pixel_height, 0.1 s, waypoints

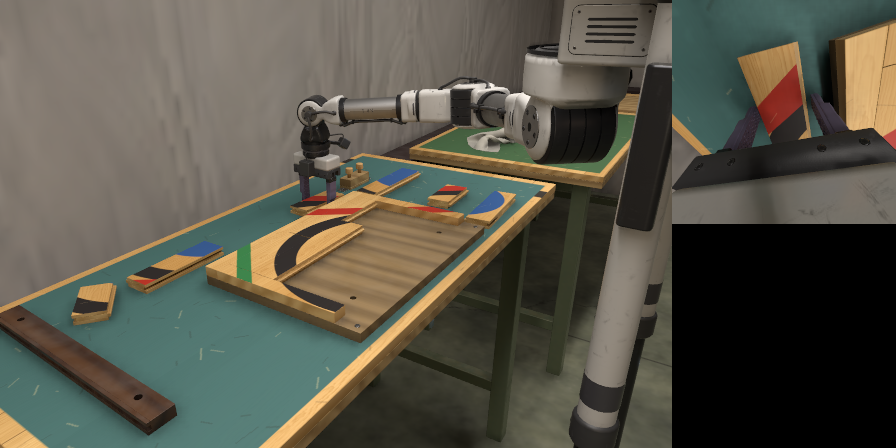R -58 473 1270, 0 100 1, 77 0 -64, 71. Base. Camera 488, -1 39 92, 100 3 0

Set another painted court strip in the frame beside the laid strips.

R317201014500500500451 B500500500
